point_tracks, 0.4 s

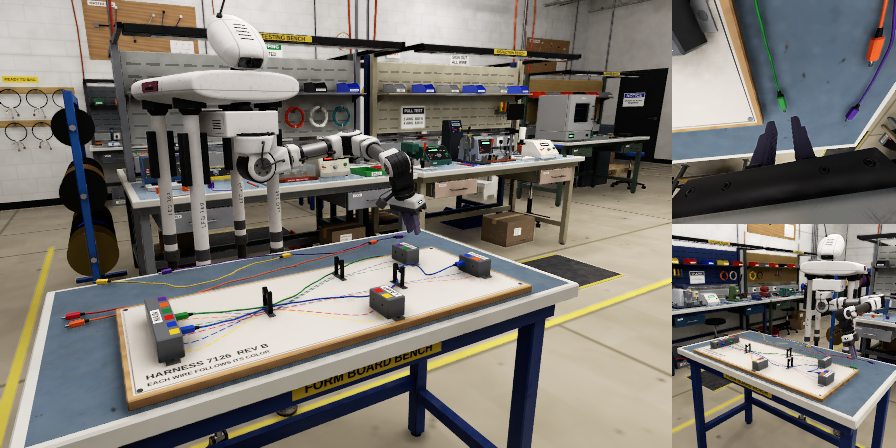R 243 17 1384, 29 86 43, -61 -18 77, 21. Base. Camera 437, -1 -97 -25
0: (404.0, 194.7, 1.333)
1: (417.3, 229.7, 1.369)
2: (407.7, 227.2, 1.400)
base: (0.000, 0.000, 0.000)

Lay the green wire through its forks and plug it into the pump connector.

0: (403.7, 204.4, 1.339)
1: (417.1, 239.0, 1.375)
2: (407.5, 236.4, 1.406)
